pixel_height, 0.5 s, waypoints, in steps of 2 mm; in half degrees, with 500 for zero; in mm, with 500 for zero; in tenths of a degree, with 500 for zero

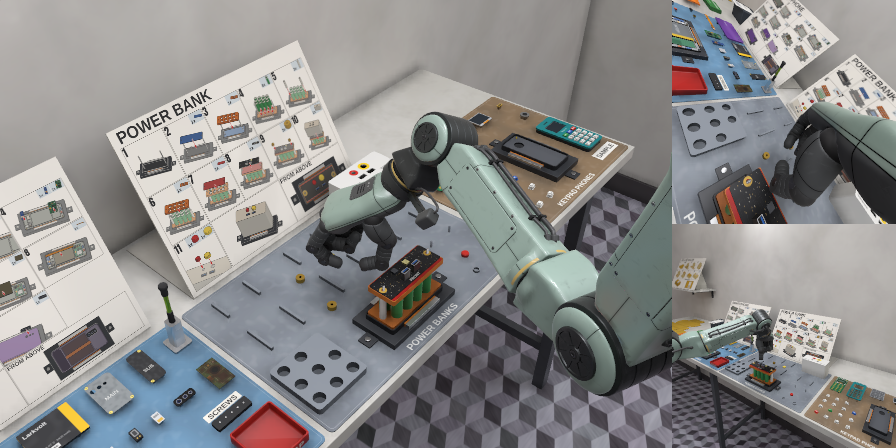R 2 751 807, -1 100 0, -98 -1 18, 12, tips 22 34 128, 23 78 130, 8 52 90, -13 49 80. Base. Camera 1665, -2 64 77, 100 3 0

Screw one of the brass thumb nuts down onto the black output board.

R331282439500477499501t500501500i500500500m500500500r500499500
